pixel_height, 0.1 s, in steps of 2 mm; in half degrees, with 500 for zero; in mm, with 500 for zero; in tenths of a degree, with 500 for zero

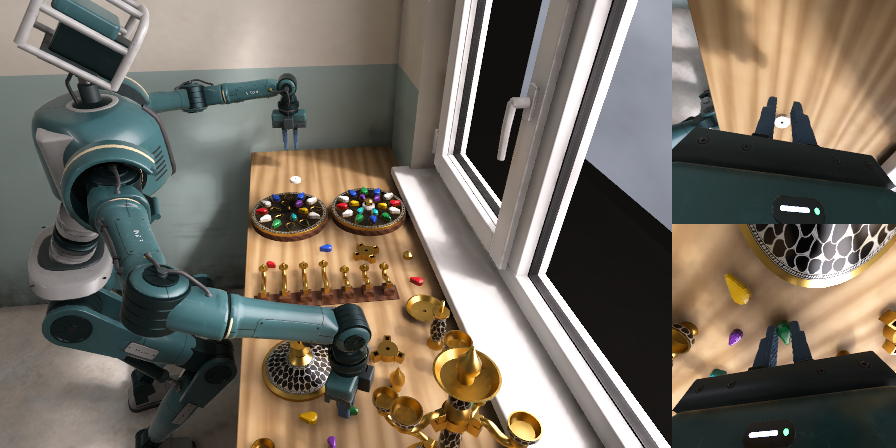R 24 794 540, 0 100 0, 34 1 94, 19. L -151 723 1499, 1 100 0, 100 -1 1, 21. Base. Camera 1505, 0 57 82, 100 0 0

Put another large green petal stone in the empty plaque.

R346396367500500500492 L290144391 B500500500
